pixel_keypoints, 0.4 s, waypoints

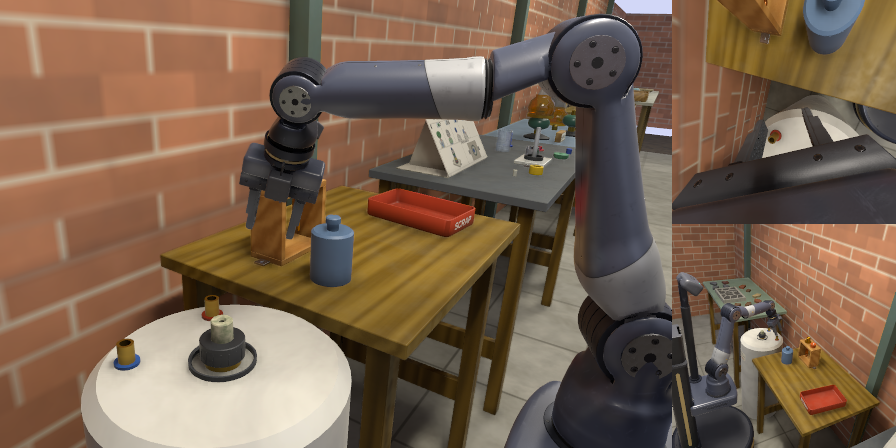R -100 1 783, -25 77 59, 96 25 8, 52. Base. Camera 402, 5 -94 -34

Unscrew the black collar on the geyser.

R402455369377569372423591330 B500500500
